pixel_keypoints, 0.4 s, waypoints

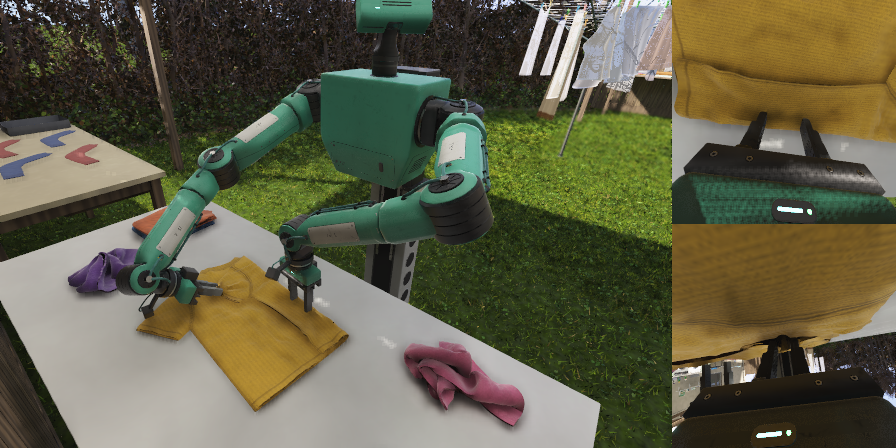R -333 179 956, 57 25 78, -69 -37 62, 19. L -92 202 912, -3 87 49, -69 -37 62, 50. Base. Camera 1461, 3 -87 -49

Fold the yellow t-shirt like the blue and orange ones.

R326569459367598461363584463 L461541459456589466468613455 B500500500
